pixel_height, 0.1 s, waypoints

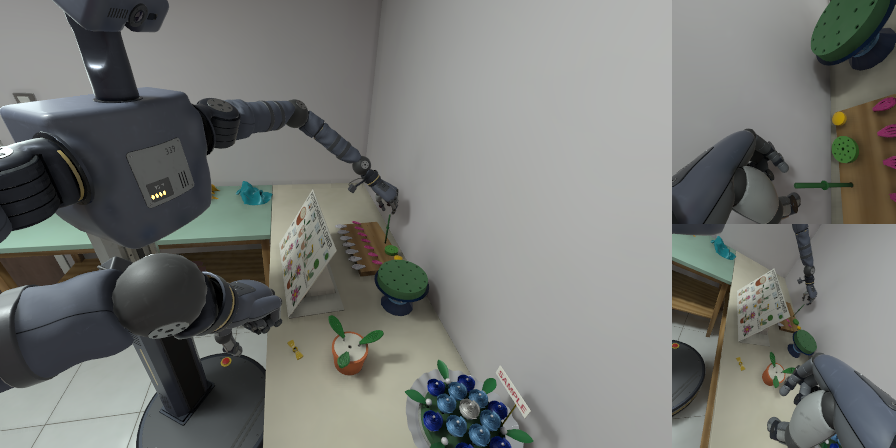R -120 398 297, 0 100 0, 38 -1 92, 17, tips 15 24 124, 16 69 125, 6 43 74, -10 40 66, -21 39 60. L 244 602 1079, 27 91 30, -77 2 63, 16, tips 15 -25 124, 15 -68 125, 6 -43 74, -10 -40 66, -21 -39 60. Base. Camera 802, 2 53 85, 100 -5 0

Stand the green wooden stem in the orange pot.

R246336403500501500499t500501500i500500500m500501499r500500500l501500499 L388213177500500500499t501500500i500500500m500500500r500500500l500500499 B500500501
